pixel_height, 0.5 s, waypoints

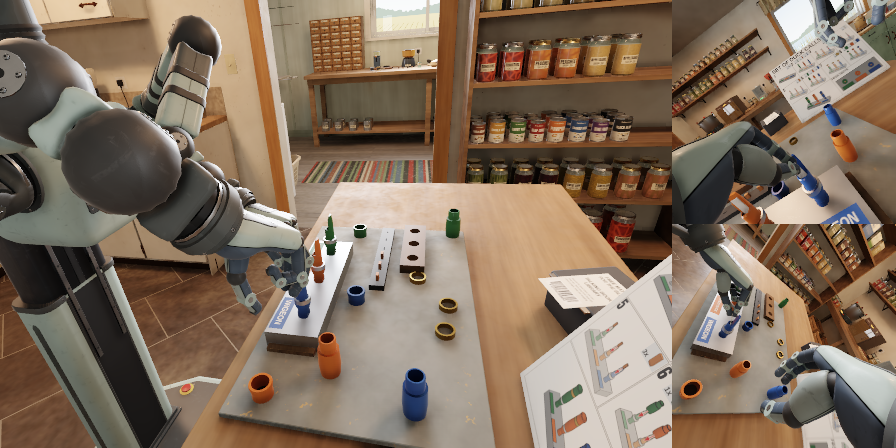R -86 241 321, -1 100 2, 74 0 67, 31, tips 12 18 104, 20 61 105, 5 62 105, -9 34 55. L -100 325 502, 27 90 -35, -94 32 10, 0, tips 13 -35 105, 14 -44 106, 6 -37 56, -8 -34 50. Base. Camera 460, -3 45 89, 100 8 0

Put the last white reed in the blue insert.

R272293218500500500501t500500500i500499500m500500500r500500500 L288267132500500499500t501496499i501503499m500500501r500500500 B500500500
